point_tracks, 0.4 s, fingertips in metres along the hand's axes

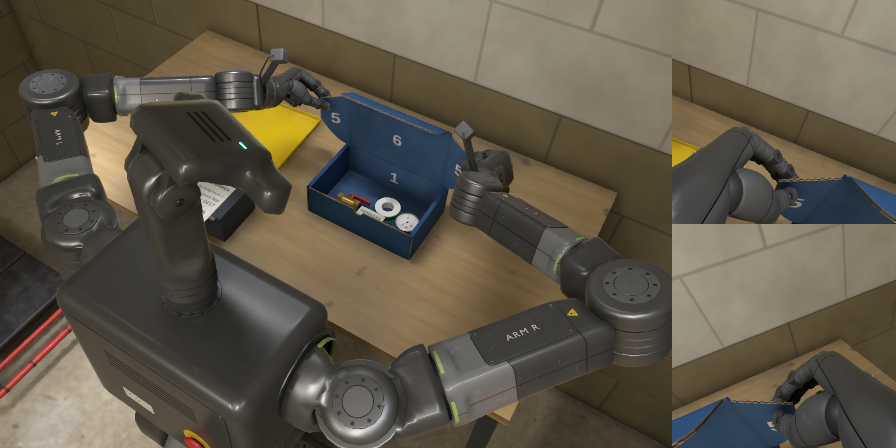R 247 -113 1171, -30 -16 94, 92 -29 25, 0, tips 14 41 123, 23 52 124, 6 55 125, -9 40 63, -21 39 56. L -22 -247 1283, 78 40 49, 1 76 -65, 0, tips 15 -39 124, 24 -50 125, 9 -53 126, -10 -43 56, -22 -42 51. Base. Camera 1870, 0 -64 -77
0: (503.5, 166.7, 1.058)
1: (463.0, 163.4, 1.169)
2: (472.3, 160.6, 1.174)
3 thumb: (0.014, 0.041, 0.123)
4 index: (0.023, 0.052, 0.124)
5 middle: (0.006, 0.055, 0.125)
6 ring: (-0.009, 0.040, 0.063)
7 little: (-0.021, 0.039, 0.056)
10: (275.7, 71.4, 1.225)
11: (324.4, 104.7, 1.277)
12: (324.4, 98.5, 1.290)
13 thumb: (0.015, -0.039, 0.124)
14 index: (0.024, -0.050, 0.125)
15 middle: (0.009, -0.053, 0.126)
16 ring: (-0.010, -0.043, 0.056)
17 little: (-0.022, -0.042, 0.051)
base: (0.000, 0.000, 0.000)

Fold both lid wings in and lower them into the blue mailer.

0: (461.9, 172.2, 1.053)
1: (441.2, 164.1, 1.170)
2: (451.9, 163.7, 1.171)
3 thumb: (0.017, 0.056, 0.117)
4 index: (0.022, 0.044, 0.121)
5 middle: (0.005, 0.043, 0.119)
6 ring: (-0.010, 0.040, 0.059)
7 little: (-0.020, 0.040, 0.053)
10: (283.6, 95.3, 1.181)
11: (332.5, 117.0, 1.254)
12: (328.9, 110.9, 1.266)
13 thumb: (0.018, -0.059, 0.116)
14 index: (0.021, -0.042, 0.122)
15 middle: (0.005, -0.039, 0.118)
